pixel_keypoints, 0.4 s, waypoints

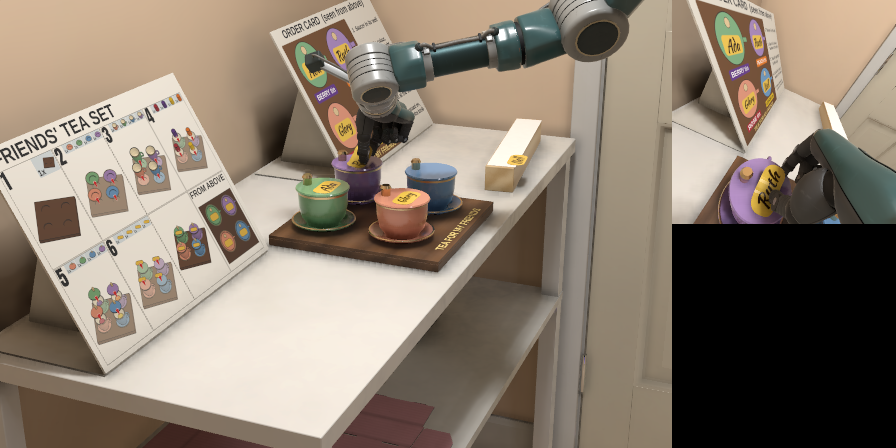R 54 -116 1814, -17 80 58, 45 -46 77, 7, tips 16 32 123, 16 63 125, 6 44 71, -10 40 63, -21 39 57. Base. Camera 1433, -2 -93 -36

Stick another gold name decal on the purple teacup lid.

R548297504528401500539385508t499486501i499509500m500500503r500500502l500499502 B500500500
